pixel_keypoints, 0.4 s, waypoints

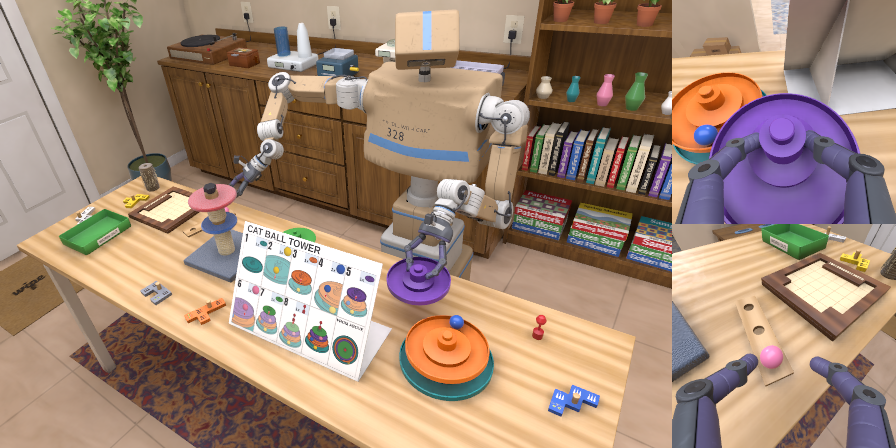R -398 -115 1796, -70 67 24, -24 -54 80, 53, tips 0 -35 146, 0 35 147. L 222 123 1268, -42 90 -13, -80 -30 52, 38, tips 0 26 145, 0 -28 146. Base. Camera 1754, -8 -81 -58

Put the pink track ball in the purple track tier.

R415420500395462497394445502t500500500i500500500 L615543422595609408612615417t500470487i500542479 B500500500
